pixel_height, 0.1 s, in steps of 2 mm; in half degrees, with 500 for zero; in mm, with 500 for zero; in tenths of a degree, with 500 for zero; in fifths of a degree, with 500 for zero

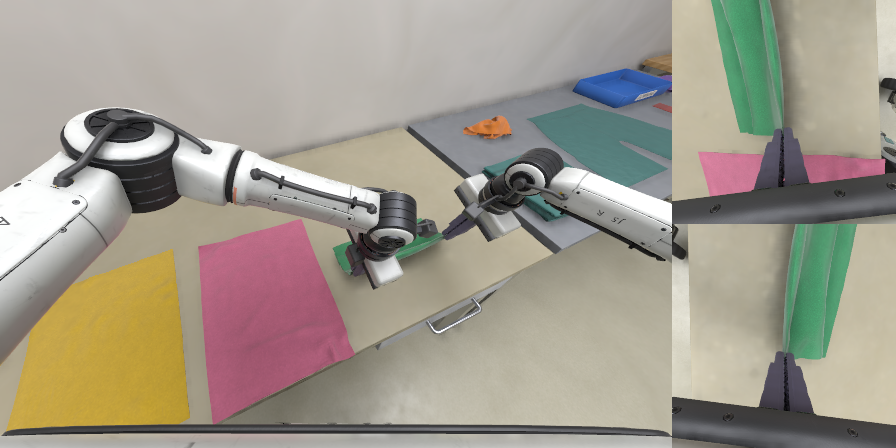R 291 499 387, -10 96 26, -37 -28 89, 2. L 50 499 283, -10 96 25, 37 27 -89, 3. Base. Head 0 50. Camera 1373, 0 77 64, 100 0 0

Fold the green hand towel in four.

R451243427502500502498 L360279427503500502502 B500500500
